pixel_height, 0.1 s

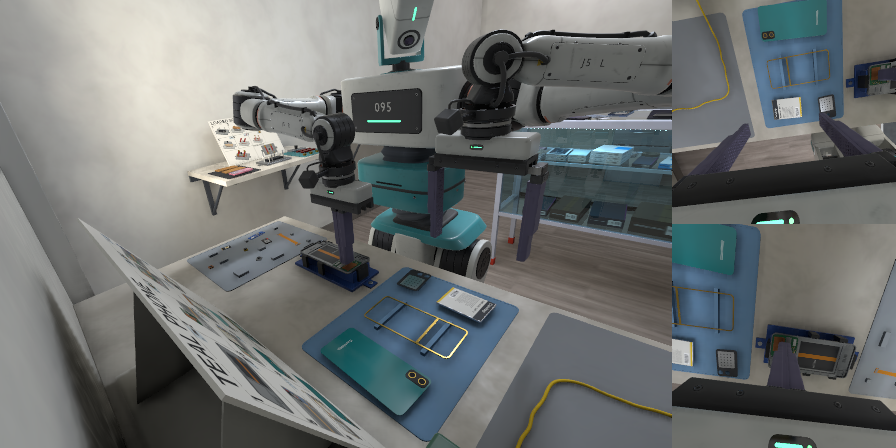R -12 338 596, 0 100 0, -71 0 70, 0. L 200 251 462, 0 100 0, -70 0 71, 128. Base. Camera 393, -4 40 92, 99 10 0

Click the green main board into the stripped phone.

R346257051500500500501 L475238142 B500500500
